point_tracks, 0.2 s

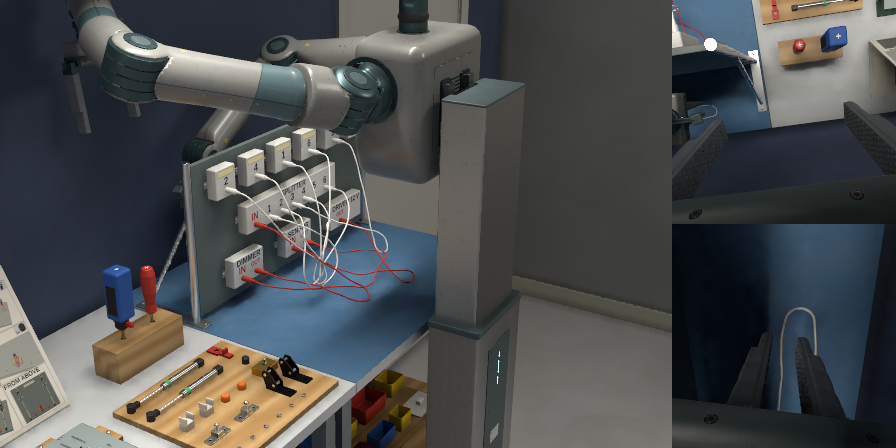R -315 78 2295, 1 92 38, -75 -25 61, 26. L -460 -214 1899, 12 94 31, -54 33 -78, 128. Base. Camera 1909, -1 -92 -38
0: (203.7, 209.3, 2.248)
1: (213.1, 257.2, 2.281)
2: (200.6, 252.2, 2.309)
10: (96.6, 59.0, 1.862)
11: (81.2, 126.9, 1.842)
12: (134.3, 109.4, 1.957)
base: (0.000, 0.000, 0.000)

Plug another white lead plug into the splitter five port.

0: (204.4, 215.2, 2.253)
1: (213.8, 262.9, 2.286)
2: (201.3, 257.9, 2.314)
10: (96.6, 58.9, 1.862)
11: (81.2, 126.8, 1.842)
12: (134.3, 109.3, 1.957)
